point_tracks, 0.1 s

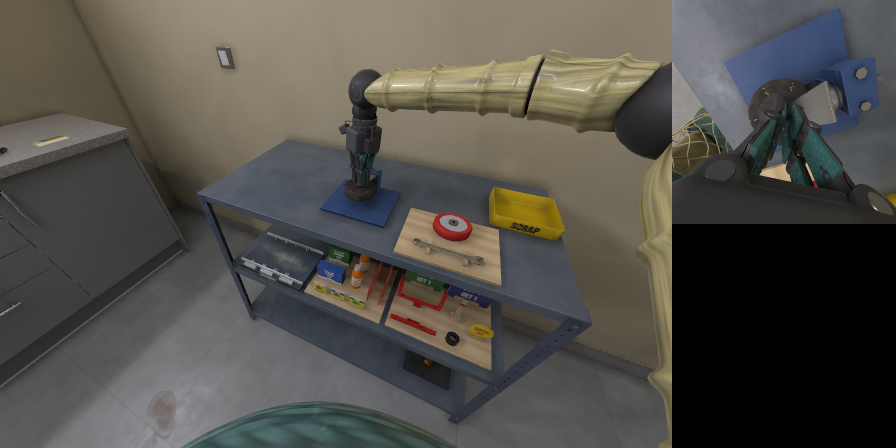R 74 -138 720, 0 77 64, 90 -28 33, 8. Camera 467, 0 -77 -64
0: (362.6, 136.4, 0.644)
1: (355.7, 177.7, 0.716)
2: (363.8, 175.6, 0.725)

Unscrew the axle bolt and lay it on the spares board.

0: (362.7, 136.1, 0.643)
1: (357.7, 177.8, 0.714)
2: (361.4, 175.2, 0.726)
